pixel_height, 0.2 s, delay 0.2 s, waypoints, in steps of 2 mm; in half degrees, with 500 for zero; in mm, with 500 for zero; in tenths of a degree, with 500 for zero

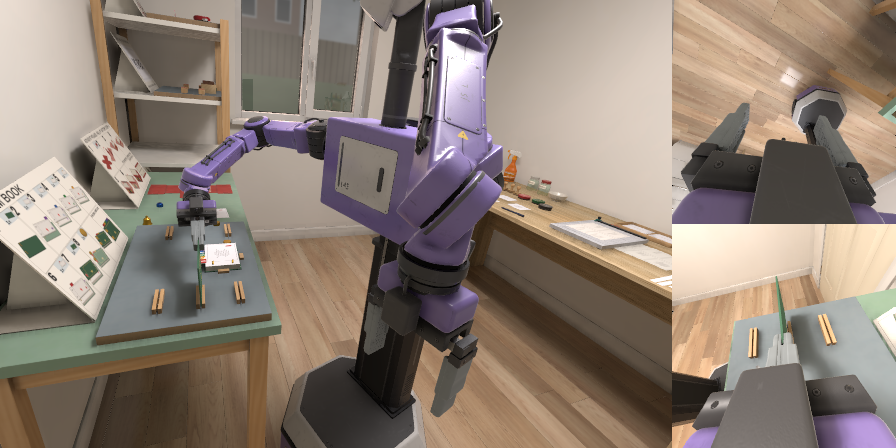R -299 401 761, 31 50 -81, -94 2 -34, 2. L 114 298 305, 0 100 0, -62 0 78, 94. Base. Camera 1294, 4 38 92, 99 -10 0

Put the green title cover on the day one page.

R198236450508502483498 L405367498 B500500500
